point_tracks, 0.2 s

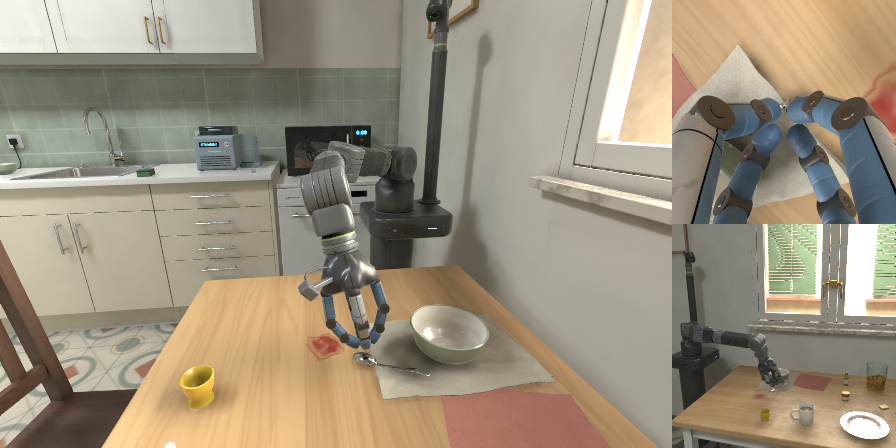R 46 190 533, 24 97 5, -9 -2 100, 13, tips 0 -14 146, 15 0 146, 0 15 146, -14 0 147. Camera 401, -2 -95 -30
0: (344.9, 267.4, 0.528)
1: (363.9, 339.7, 0.517)
2: (360.4, 332.2, 0.550)
3: (0.000, -0.014, 0.146)
4: (0.015, 0.000, 0.146)
5: (0.000, 0.015, 0.146)
6: (-0.014, 0.000, 0.147)

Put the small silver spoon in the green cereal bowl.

0: (357.9, 274.3, 0.516)
1: (384.1, 345.1, 0.511)
2: (377.7, 337.4, 0.543)
3: (0.000, -0.014, 0.147)
4: (0.014, 0.000, 0.147)
5: (0.000, 0.015, 0.147)
